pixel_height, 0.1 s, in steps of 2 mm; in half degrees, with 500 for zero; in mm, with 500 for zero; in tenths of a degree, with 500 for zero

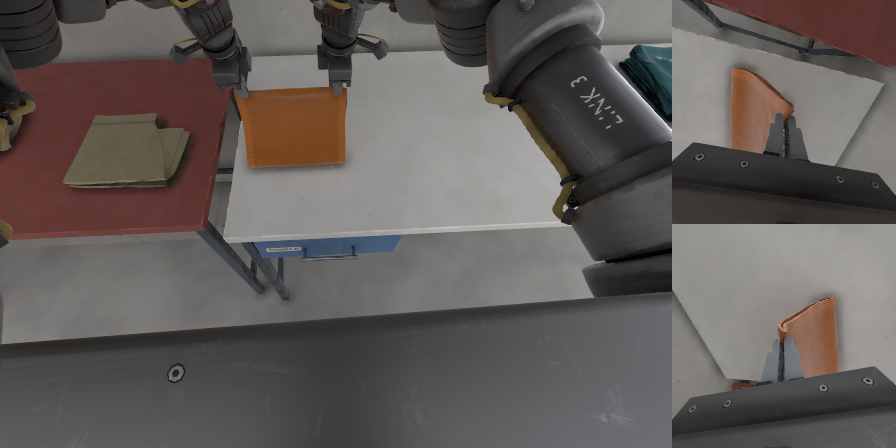R 5 440 613, -2 95 30, 5 30 -95, 4. L -226 440 601, -1 95 30, -5 -30 95, 4. Base. Camera 1442, 0 88 47, 100 0 0

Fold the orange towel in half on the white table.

R337072516502500500496 L238076516502500501496 B500500500
